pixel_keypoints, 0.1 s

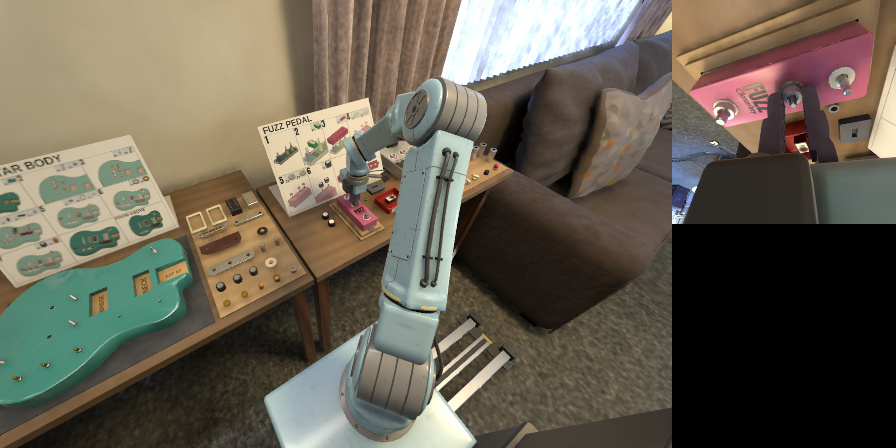R 63 -73 858, -1 69 73, -45 -65 61, 15. Camera 1447, 0 -68 -73

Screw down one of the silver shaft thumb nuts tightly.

R520421499518469503518464495
